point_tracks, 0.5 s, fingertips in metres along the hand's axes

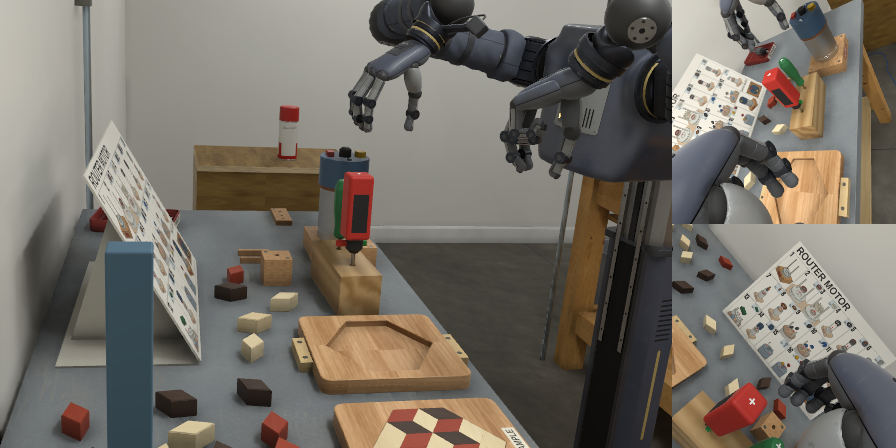R 85 -165 1300, -10 94 31, -88 6 -47, 66, tips 15 6 125, 21 87 126, 4 87 126, -13 87 121, -27 88 109. L 269 -79 1048, -7 96 29, 73 24 -64, 29, tips 15 -25 125, 24 -69 126, 6 -69 126, -10 -40 66, -21 -39 60. Base. Camera 509, 7 -96 -28
0: (396.2, 47.7, 1.263)
1: (408.9, 122.0, 1.321)
2: (364.4, 122.0, 1.280)
3 thumb: (0.015, 0.006, 0.125)
4 index: (0.021, 0.087, 0.126)
5 middle: (0.004, 0.087, 0.126)
6 ring: (-0.013, 0.087, 0.121)
7 little: (-0.027, 0.088, 0.109)
10: (551.9, 71.0, 1.013)
11: (555.8, 166.7, 1.032)
12: (522.3, 159.5, 1.064)
13 thumb: (0.015, -0.025, 0.125)
14 index: (0.024, -0.069, 0.126)
15 middle: (0.006, -0.069, 0.126)
16 ring: (-0.010, -0.040, 0.066)
17 little: (-0.021, -0.039, 0.060)
base: (0.000, 0.000, 0.000)

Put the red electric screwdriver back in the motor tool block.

0: (396.6, 47.5, 1.264)
1: (410.0, 121.7, 1.321)
2: (365.3, 122.1, 1.281)
4 index: (0.021, 0.088, 0.126)
5 middle: (0.004, 0.088, 0.126)
7 little: (-0.028, 0.090, 0.109)
10: (552.0, 71.2, 1.013)
11: (555.8, 167.0, 1.031)
12: (522.5, 159.7, 1.063)
13 thumb: (0.015, -0.025, 0.124)
